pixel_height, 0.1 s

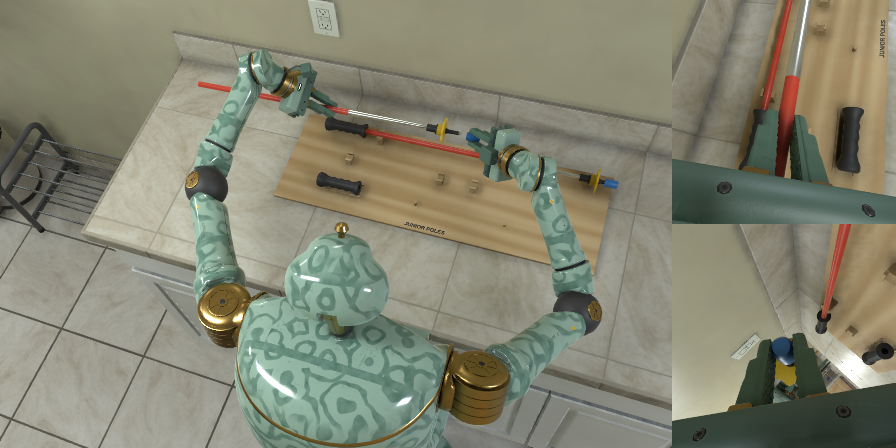R 146 1322 944, -50 40 77, -17 82 -54, 18. L -183 1323 1061, 69 73 -4, -31 25 -92, 12. Base. Camera 1523, -11 87 49, 99 13 0

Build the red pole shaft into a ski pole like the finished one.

R473137201500500500482 L329108201500500500488 B500500500
